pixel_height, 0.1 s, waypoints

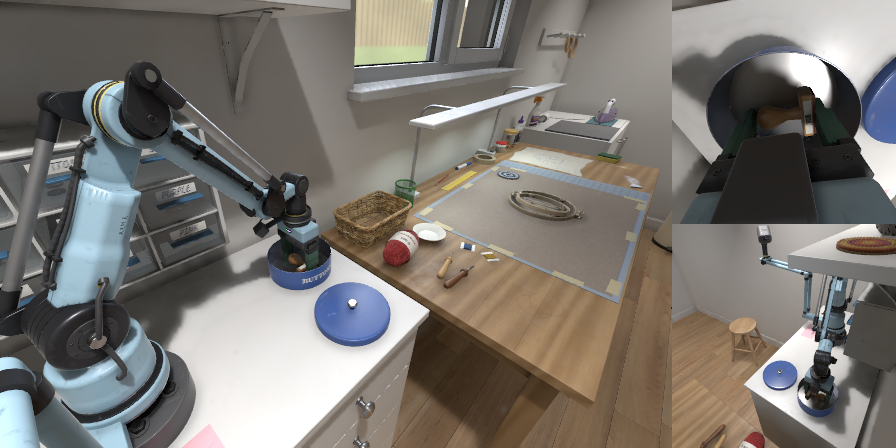R -90 467 569, -1 100 0, 73 0 -69, 77. Camera 489, 0 53 85, 100 0 0

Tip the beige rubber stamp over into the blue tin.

R299261023500500500514
